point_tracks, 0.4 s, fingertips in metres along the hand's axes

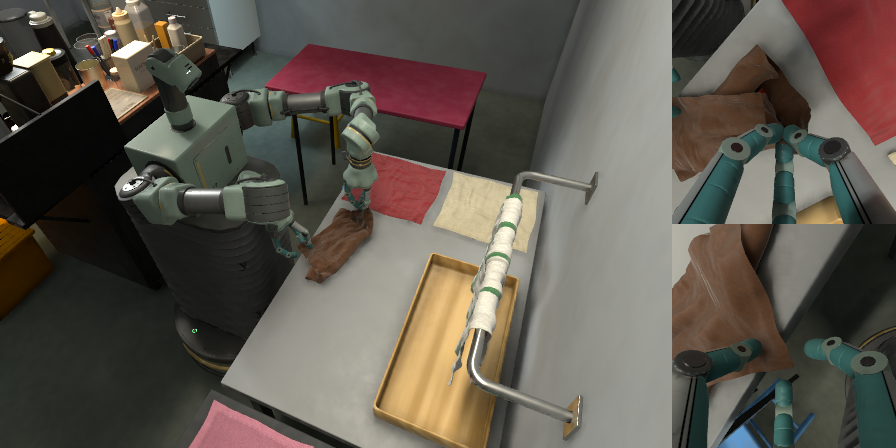R -105 67 1306, 56 71 42, -72 17 67, 46, tips 0 -32 147, 27 15 146, -27 15 147. L 72 -61 1269, 4 68 73, 58 -61 54, 0, tips 0 7 149, 8 -4 149, -8 -4 150. Base. Camera 1769, -4 -68 -73
0: (275.4, 216.4, 1.256)
1: (307.6, 243.7, 1.284)
2: (292.8, 246.8, 1.328)
3 thumb: (0.000, -0.032, 0.147)
4 index: (0.027, 0.015, 0.146)
5 middle: (-0.027, 0.015, 0.147)
10: (359.5, 170.2, 1.182)
11: (361.6, 200.0, 1.275)
12: (357.7, 204.1, 1.264)
13 thumb: (0.000, 0.007, 0.149)
14 index: (0.008, -0.004, 0.149)
15 middle: (-0.008, -0.004, 0.150)
base: (0.000, 0.000, 0.000)

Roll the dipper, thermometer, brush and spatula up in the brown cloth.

0: (274.6, 217.2, 1.256)
1: (306.2, 244.7, 1.286)
2: (292.3, 247.4, 1.327)
3 thumb: (0.000, -0.029, 0.146)
4 index: (0.025, 0.014, 0.146)
5 middle: (-0.025, 0.014, 0.147)
10: (359.5, 170.3, 1.182)
11: (362.5, 199.0, 1.277)
12: (356.8, 205.1, 1.261)
13 thumb: (0.000, -0.009, 0.140)
14 index: (-0.013, 0.007, 0.136)
15 middle: (0.013, 0.007, 0.137)
